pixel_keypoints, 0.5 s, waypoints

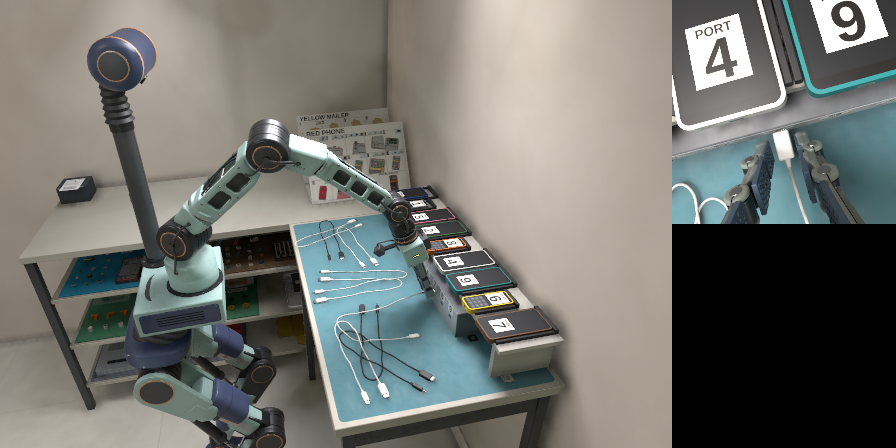R 252 175 1319, 38 77 52, 19 48 -86, 26. Base. Camera 871, -4 -87 -49

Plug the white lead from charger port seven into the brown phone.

R574539490584578493590595487 B500500500
